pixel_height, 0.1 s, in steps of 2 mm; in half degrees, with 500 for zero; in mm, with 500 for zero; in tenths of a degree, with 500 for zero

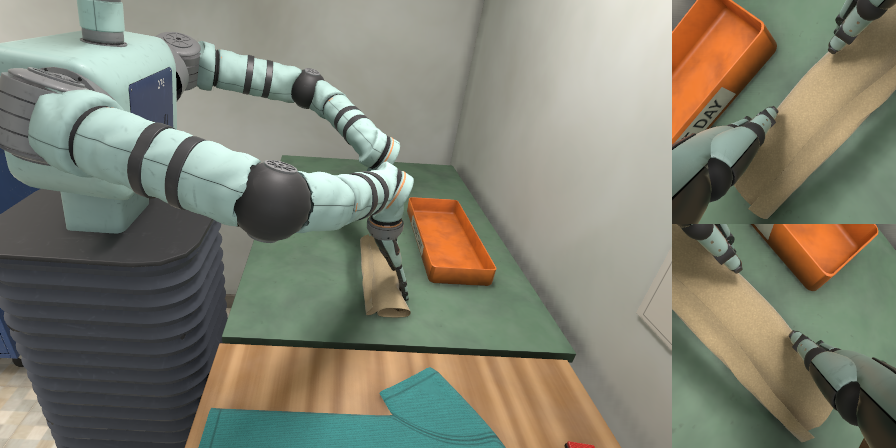R 90 491 671, -56 83 0, 83 56 0, 25, tips 47 87 63, 22 120 81, 3 129 85. L 92 490 825, -55 83 0, -83 -55 1, 25, tips 47 -87 62, 22 -121 81, 3 -128 86. Base. Camera 1357, 3 49 87, 100 -6 0

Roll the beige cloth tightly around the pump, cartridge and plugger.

R353276433500500500499t500500500i501499501m500500500 L352236434500500500501t500500500m500500500 B500500500
